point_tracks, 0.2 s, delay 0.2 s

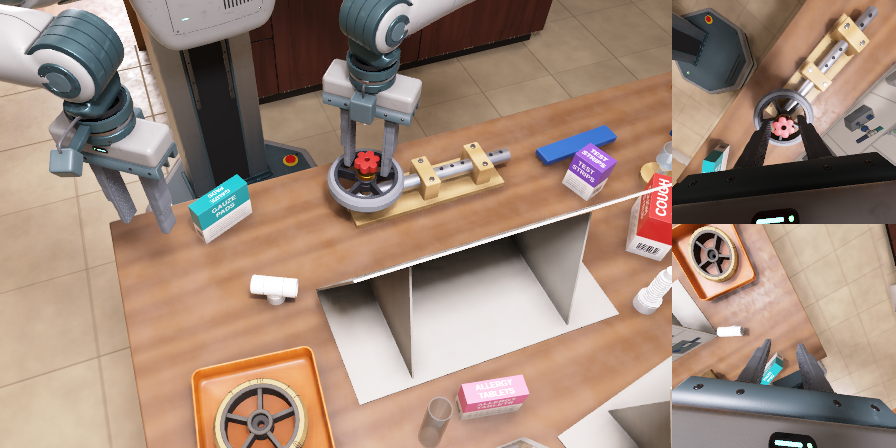R -252 -10 790, 1 60 80, -95 -24 19, 48. L 50 -99 934, 1 59 80, 93 29 -23, 49. Camera 806, 0 -60 -80
0: (118.9, 153.1, 0.694)
1: (169.0, 221.3, 0.784)
2: (123.4, 209.5, 0.797)
10: (369.9, 102.4, 0.837)
11: (387.8, 166.2, 0.926)
12: (346.3, 154.3, 0.941)

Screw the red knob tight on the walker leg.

0: (119.3, 153.1, 0.694)
1: (169.2, 221.4, 0.784)
2: (123.5, 209.5, 0.796)
10: (370.2, 103.1, 0.837)
11: (388.5, 163.9, 0.929)
12: (345.7, 157.4, 0.938)
